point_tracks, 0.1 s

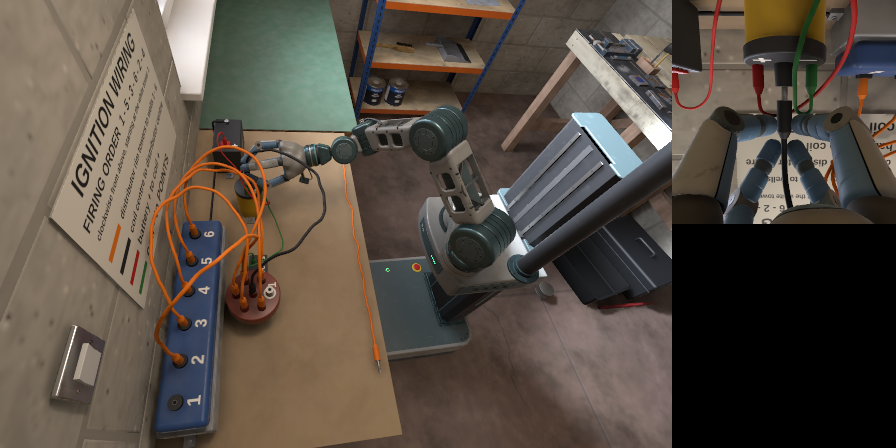R -236 -154 911, -98 17 4, 0 23 -97, 21, tips 0 -23 158, 23 0 158, 0 17 157, -16 0 158. Base. Camera 1715, 14 -54 -83
0: (291.2, 158.2, 0.906)
1: (249.6, 165.6, 0.931)
2: (245.9, 166.6, 0.891)
3: (0.000, -0.023, 0.158)
4: (0.023, 0.000, 0.158)
5: (0.000, 0.017, 0.157)
6: (-0.016, 0.000, 0.158)
base: (0.000, 0.000, 0.000)

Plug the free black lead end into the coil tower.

0: (291.2, 158.2, 0.906)
1: (249.4, 165.6, 0.929)
2: (246.0, 166.5, 0.894)
3: (0.000, -0.023, 0.157)
4: (0.023, 0.000, 0.157)
5: (0.000, 0.012, 0.157)
6: (-0.011, 0.000, 0.158)
